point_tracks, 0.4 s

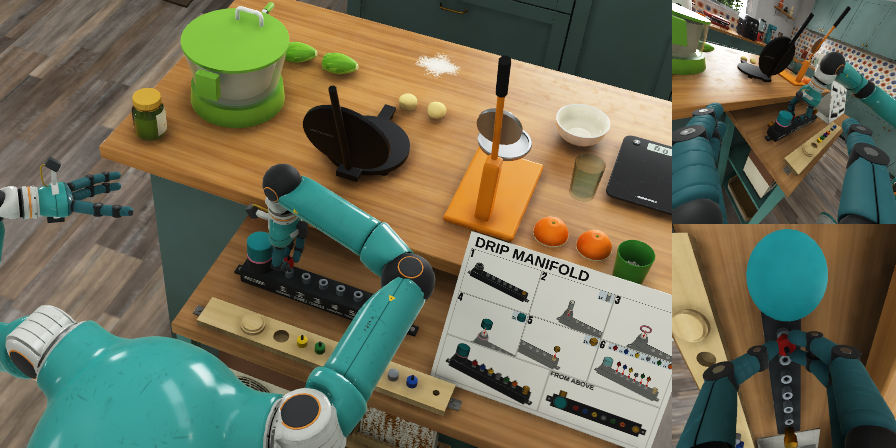R -96 72 2003, 1 62 78, 40 -72 57, 9, tips 0 -14 144, 12 12 146, -12 13 146. L -409 -53 1880, 94 -9 33, 34 41 -85, 126, tips 0 75 145, 12 -74 147, -12 -74 147. Base. Camera 2365, 3 -70 -71
0: (284.1, 221.5, 1.910)
1: (283.9, 264.3, 1.995)
2: (290.1, 253.5, 2.012)
3: (0.000, -0.014, 0.144)
4: (0.012, 0.012, 0.146)
5: (-0.012, 0.013, 0.146)
10: (52.0, 199.7, 1.841)
11: (123.9, 210.1, 1.818)
12: (112.1, 180.3, 1.942)
13: (0.000, 0.075, 0.145)
14: (0.012, -0.074, 0.147)
15: (-0.012, -0.074, 0.147)
base: (0.000, 0.000, 0.000)

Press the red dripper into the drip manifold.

0: (284.5, 226.5, 1.918)
1: (285.4, 266.9, 2.006)
2: (289.6, 259.6, 2.018)
3: (0.000, 0.012, 0.129)
4: (0.012, -0.011, 0.135)
5: (-0.012, -0.010, 0.135)
